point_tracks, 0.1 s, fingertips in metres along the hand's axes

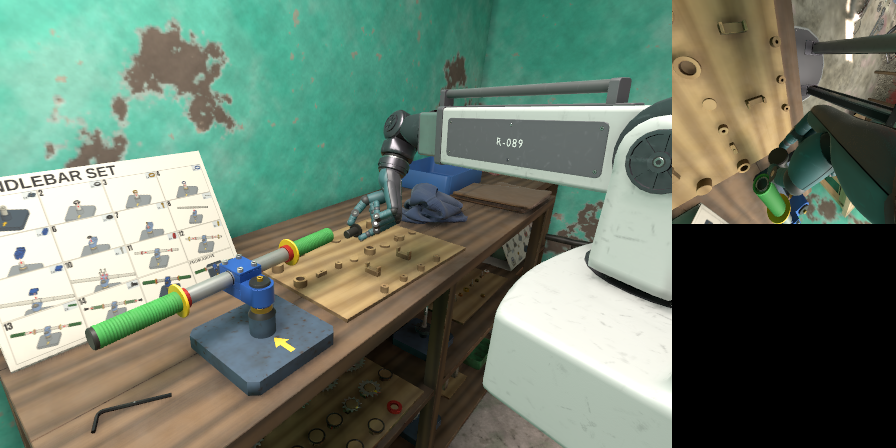R 49 12 829, -81 59 4, 57 79 -22, 9, tips 16 25 122, 15 64 123, 7 33 70, -8 28 64, -17 31 57. Base. Camera 433, 2 -93 -36
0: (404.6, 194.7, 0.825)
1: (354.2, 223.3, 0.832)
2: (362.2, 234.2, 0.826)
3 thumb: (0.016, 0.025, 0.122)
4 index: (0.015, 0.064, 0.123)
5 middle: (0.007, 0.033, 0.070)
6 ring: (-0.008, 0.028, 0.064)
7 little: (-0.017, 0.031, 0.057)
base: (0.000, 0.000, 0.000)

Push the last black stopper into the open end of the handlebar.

0: (404.1, 194.4, 0.821)
1: (354.8, 224.9, 0.829)
2: (360.4, 232.4, 0.824)
3 thumb: (0.017, 0.038, 0.119)
4 index: (0.017, 0.054, 0.121)
5 middle: (0.007, 0.032, 0.071)
6 ring: (-0.008, 0.029, 0.064)
7 little: (-0.016, 0.031, 0.058)
